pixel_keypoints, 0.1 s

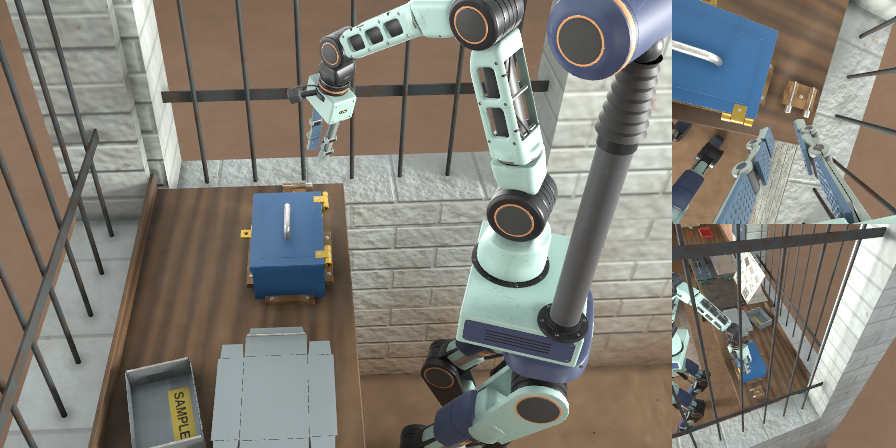R -38 -170 1659, -18 62 77, -54 -71 45, 30. Base. Camera 1186, -1 -74 -67

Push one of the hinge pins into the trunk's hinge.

R489343518486411517477387519 B500500500
